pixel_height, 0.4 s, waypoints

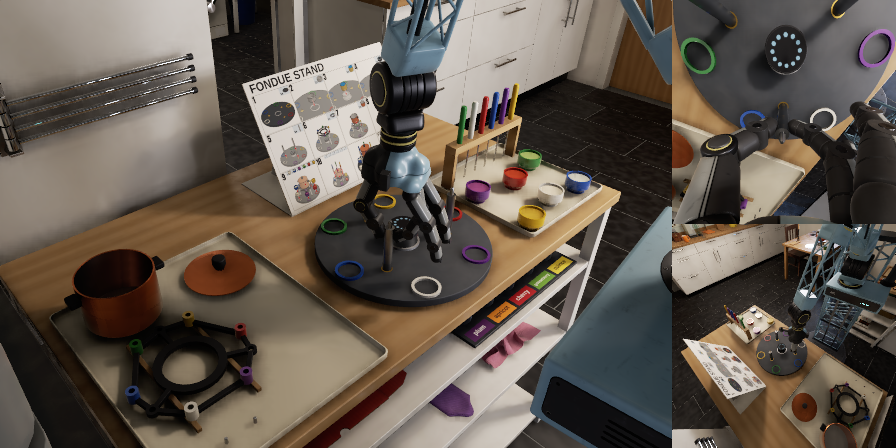R 103 619 868, -1 100 0, 92 1 -40, 11, tips 0 -20 176, 30 95 176, 0 14 177, -30 95 176. Camera 727, 0 57 82, 100 0 0

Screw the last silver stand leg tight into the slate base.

R391229108500548500489t500518492i500500500m500477489r500500500
